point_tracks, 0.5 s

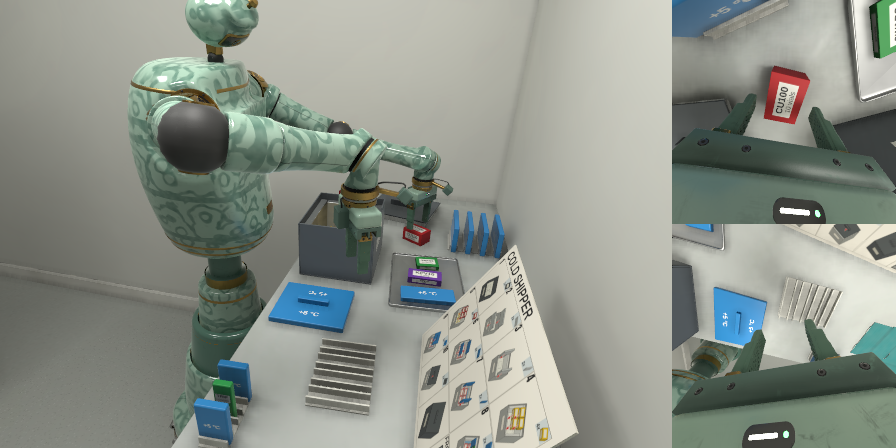R 41 69 792, -2 90 43, 29 42 -86, 56. L 271 -7 1337, -2 90 44, -72 29 -63, 74. Base. Camera 1498, 2 -90 -44
0: (358.4, 201.4, 0.740)
1: (349.5, 248.7, 0.825)
2: (362.5, 267.9, 0.760)
10: (421.0, 186.9, 1.284)
11: (408.1, 225.0, 1.307)
12: (425.1, 216.9, 1.366)
base: (0.000, 0.000, 0.000)

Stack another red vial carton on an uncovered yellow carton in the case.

0: (358.4, 201.5, 0.740)
1: (349.6, 248.8, 0.825)
2: (362.6, 268.0, 0.760)
10: (420.4, 193.4, 1.293)
11: (407.8, 231.2, 1.316)
12: (424.7, 222.9, 1.375)
